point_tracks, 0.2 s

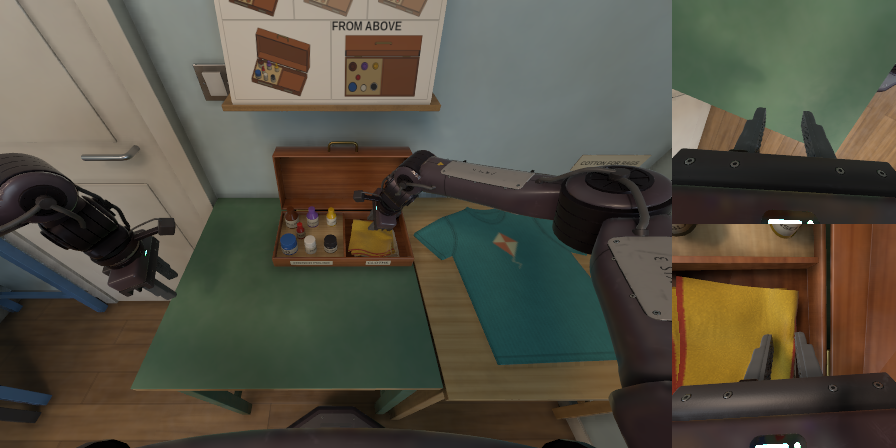R 112 -5 783, -21 37 91, -1 -93 37, 24. L -356 128 537, 13 62 77, 35 70 -62, 40. Base. Head 0 48. Camera 1431, 0 -67 -75
0: (386.0, 204.7, 0.675)
1: (371.3, 228.0, 0.775)
2: (370.4, 215.0, 0.792)
10: (125.1, 253.2, 0.445)
11: (167.5, 295.3, 0.519)
12: (169.4, 271.6, 0.556)
base: (0.000, 0.000, 0.000)
head: (0.000, 0.838)

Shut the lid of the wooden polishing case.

0: (386.0, 203.9, 0.677)
1: (371.3, 227.2, 0.777)
2: (370.4, 214.2, 0.793)
10: (125.2, 253.2, 0.445)
11: (167.6, 295.3, 0.519)
12: (169.5, 271.5, 0.556)
